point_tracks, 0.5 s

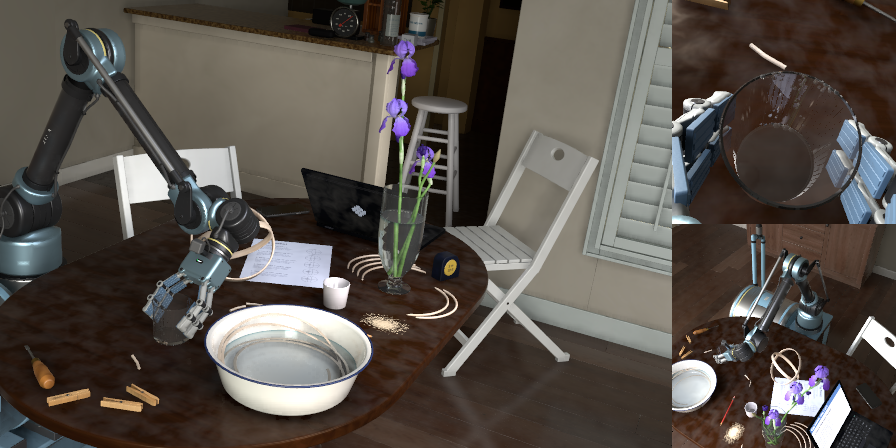R -337 193 1633, -51 79 -34, -80 -27 54, 89. Camera 1565, 9 -93 -34
0: (202.1, 270.3, 1.674)
1: (187.5, 327.5, 1.603)
2: (150.8, 309.4, 1.662)

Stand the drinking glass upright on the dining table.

0: (204.6, 267.2, 1.677)
1: (194.0, 326.1, 1.601)
2: (150.1, 304.6, 1.671)
